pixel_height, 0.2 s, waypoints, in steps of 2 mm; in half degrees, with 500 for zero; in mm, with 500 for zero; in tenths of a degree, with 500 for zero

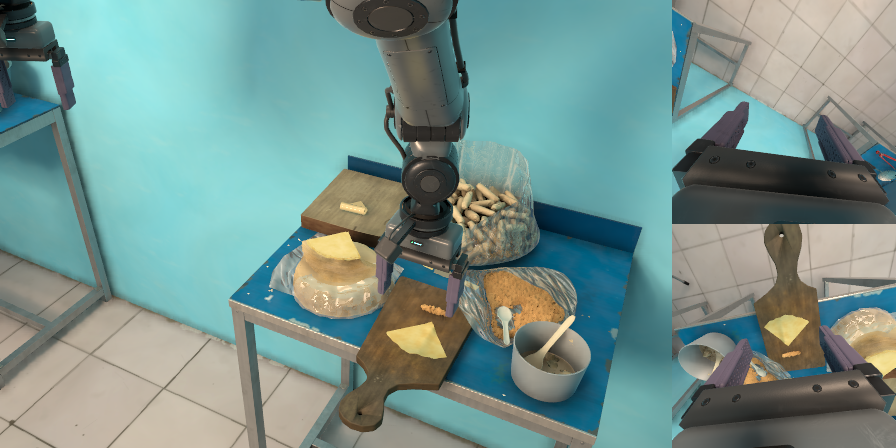R 119 591 676, 0 100 1, -88 0 47, 94. L -492 410 954, 0 100 0, -100 0 8, 94. Base. Camera 1470, 0 57 82, 100 0 0

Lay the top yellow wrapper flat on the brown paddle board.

done
